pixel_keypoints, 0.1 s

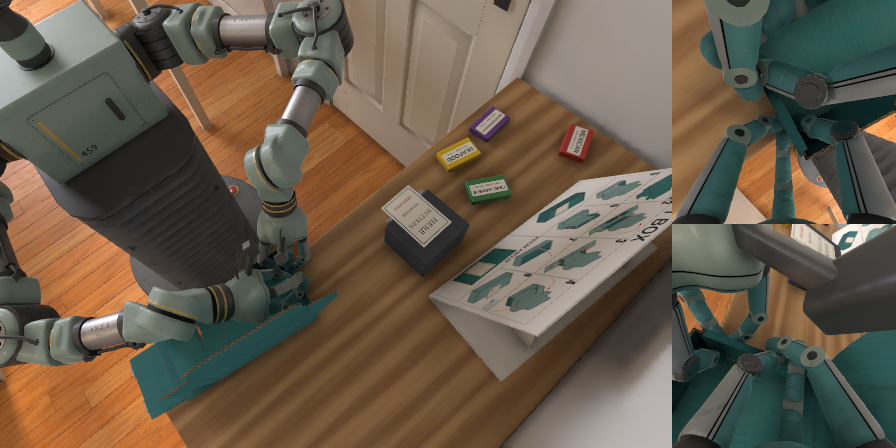R -63 113 767, 76 -9 64, 46 76 -45, 15, tips 0 9 138, 4 -17 141, 20 5 135. L -95 77 828, 2 72 70, -83 40 -39, 10, tips 0 20 147, 8 -5 147, -8 -6 146. Base. Camera 804, -7 -42 -90

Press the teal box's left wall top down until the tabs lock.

R410617521464592516468604525t500488508i500519506m477497512 L446492500447561502457553499t500498499i500501500m500501500 B500500500
